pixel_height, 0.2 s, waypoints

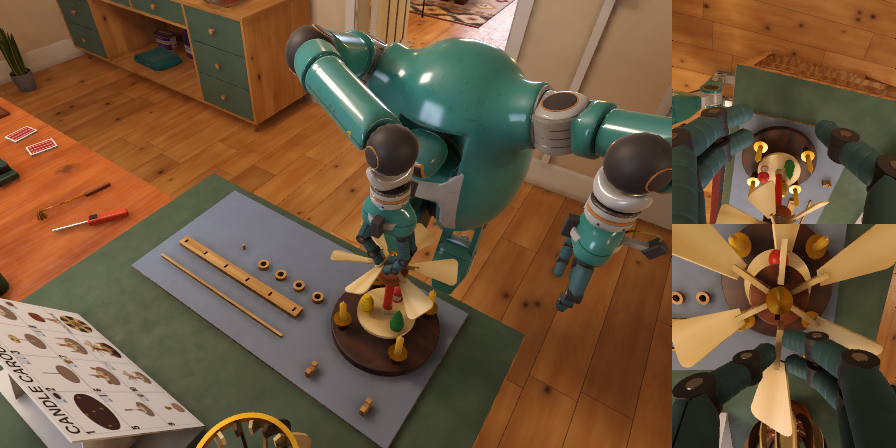R 91 586 513, 5 100 0, 85 -4 -53, 4, tips 0 -14 145, 12 6 146, -12 7 146. L 358 544 426, 0 100 0, -43 0 -90, 50, tips 0 34 145, 12 -33 147, -12 -33 147. Base. Camera 850, 0 69 72, 100 0 0

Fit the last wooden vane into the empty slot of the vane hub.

R385262261499500500496t500506498i500496498m500494497 L564285306500500500501t500500500i500499500m500499500 B500500500
